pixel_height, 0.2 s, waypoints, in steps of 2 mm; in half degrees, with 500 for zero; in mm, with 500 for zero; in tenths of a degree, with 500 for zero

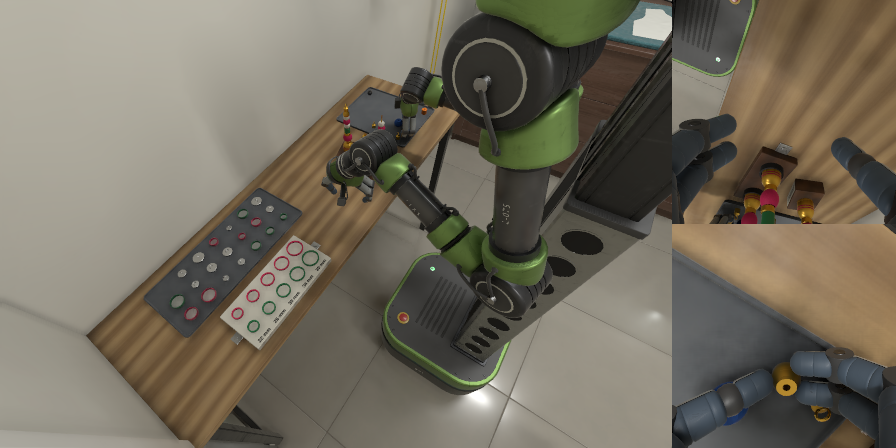R 181 797 927, -1 100 0, 2 1 -100, 12, tips 0 -16 129, 12 13 131, -12 14 131. L -18 692 573, 6 96 26, -97 0 24, 71, tips 0 45 145, 12 -43 146, -12 -43 147. Base. Camera 1629, -7 82 56, 100 8 0

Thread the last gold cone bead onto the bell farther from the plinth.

R405127423499499500497t500502499i500500499m500498499 L349192469500500500501t500500500i500500500m500500500 B500499500
